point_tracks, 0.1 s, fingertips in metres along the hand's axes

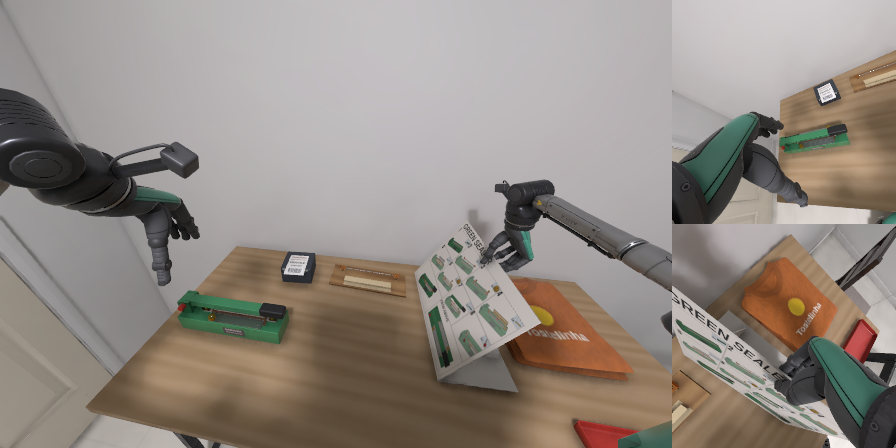R 430 107 635, -50 71 50, 86 46 21, 0, tips 15 38 124, 21 50 126, 2 49 125, -12 49 121, -27 48 109. L -259 47 370, 0 86 51, 20 50 -84, 96, tips 15 12 123, 21 -106 124, 4 -106 125, -12 -107 122, -28 -104 102. Base. Head -12 29. Camera 660, 0 -87 -50
0: (525.9, 231.6, 0.575)
1: (484.2, 259.3, 0.633)
2: (489.3, 262.2, 0.637)
3 thumb: (0.015, 0.038, 0.124)
4 index: (0.021, 0.050, 0.126)
5 middle: (0.002, 0.049, 0.125)
6 ring: (-0.012, 0.049, 0.121)
7 little: (-0.027, 0.048, 0.109)
10: (147.9, 181.9, 0.309)
11: (162.7, 275.7, 0.321)
12: (190.4, 232.6, 0.419)
13 thumb: (0.015, 0.012, 0.123)
14 index: (0.021, -0.106, 0.124)
15 middle: (0.004, -0.106, 0.125)
16 ring: (-0.012, -0.107, 0.122)
17 little: (-0.028, -0.104, 0.102)
base: (0.000, 0.000, 0.000)
head: (-0.204, 0.503)

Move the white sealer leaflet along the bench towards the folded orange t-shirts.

0: (530.2, 234.1, 0.576)
1: (487.8, 261.1, 0.634)
2: (492.8, 264.1, 0.638)
3 thumb: (0.018, 0.076, 0.103)
4 index: (0.019, 0.025, 0.113)
5 middle: (0.005, 0.038, 0.119)
6 ring: (-0.011, 0.046, 0.120)
7 little: (-0.027, 0.047, 0.109)
10: (147.4, 181.9, 0.309)
11: (162.2, 275.8, 0.321)
12: (190.0, 232.7, 0.419)
